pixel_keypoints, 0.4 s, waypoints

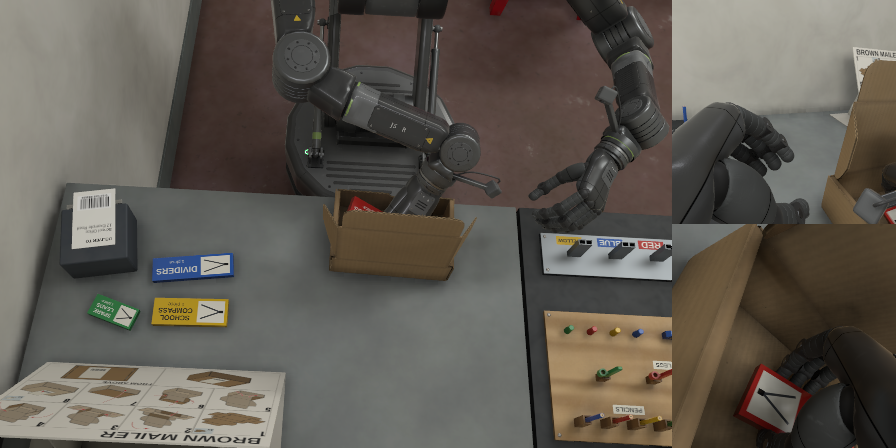R 104 12 1246, -43 24 87, -34 85 -40, 45, tips 15 16 124, 21 76 125, 4 77 125, -13 77 122, -27 73 109. L 350 -33 1126, -80 39 46, 7 -70 71, 35, tips 15 -22 125, 21 -72 125, 4 -72 125, -12 -72 122, -27 -75 109. Base. Camera 1920, 3 -41 -91

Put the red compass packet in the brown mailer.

R583480498564497500559532504t500516498i500491499m500495499r500498500l500500500 L769426500698452501703487498t500500500i500500500m500501500r500501500l500500500
